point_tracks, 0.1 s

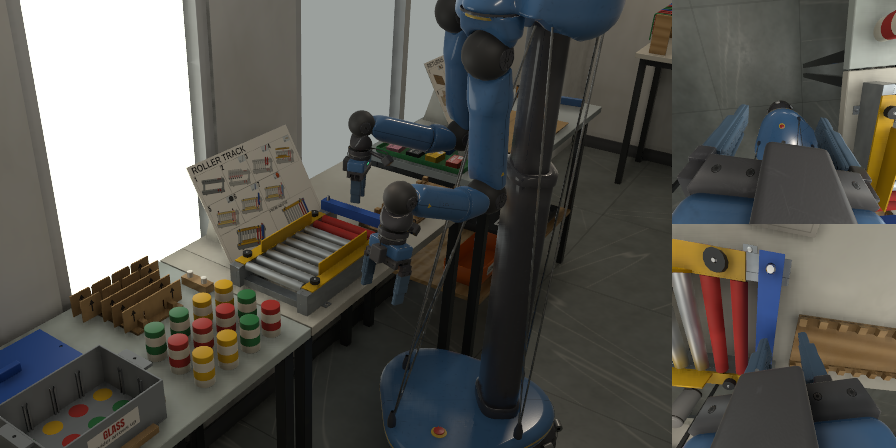R 64 -84 2216, -4 88 47, 28 -44 85, 39. L 105 148 1721, -15 92 37, -63 -38 68, 94. Base. Camera 1081, 2 -88 -47
0: (358.8, 156.8, 2.160)
1: (354.0, 198.6, 2.191)
2: (359.2, 190.4, 2.241)
10: (390.7, 240.1, 1.677)
11: (364.8, 277.3, 1.759)
12: (398.4, 298.9, 1.682)
base: (0.000, 0.000, 0.000)

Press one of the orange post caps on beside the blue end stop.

0: (351.5, 153.1, 2.205)
1: (348.4, 194.3, 2.235)
2: (348.8, 185.9, 2.288)
10: (390.6, 239.9, 1.677)
11: (364.7, 277.1, 1.759)
12: (398.4, 298.8, 1.682)
